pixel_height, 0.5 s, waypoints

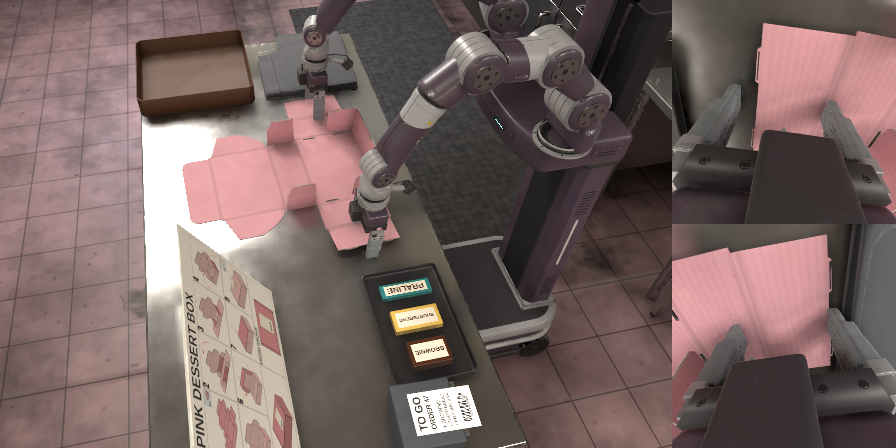R -50 1068 1362, -3 100 -6, -26 5 97, 92. L 79 1070 889, -7 100 4, -26 -6 97, 92. Base. Camera 1086, 1 76 65, 100 -1 0

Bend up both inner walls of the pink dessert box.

R312106011499500500501 L362228016 B500499500
